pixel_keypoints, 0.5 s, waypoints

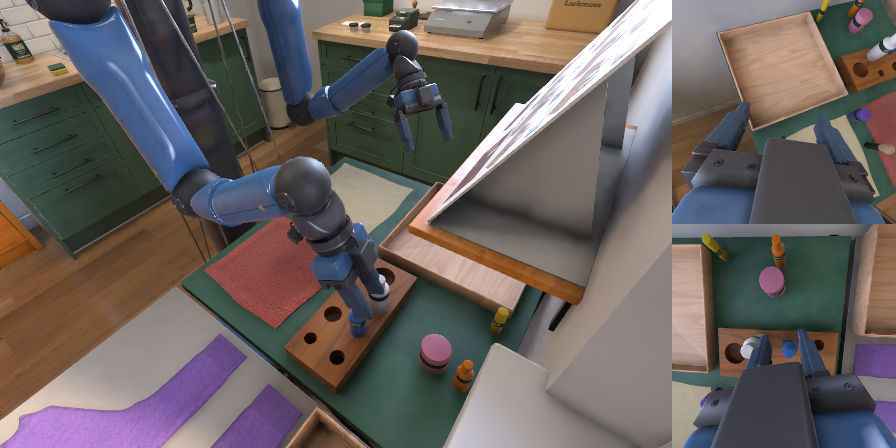R 53 122 555, 43 77 47, -44 64 -64, 40. L 221 -197 819, 30 95 7, -92 31 -23, 94. Base. Camera 608, -7 -73 -68

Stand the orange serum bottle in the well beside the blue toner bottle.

R553610432594659431589708427 L577302500 B500500500
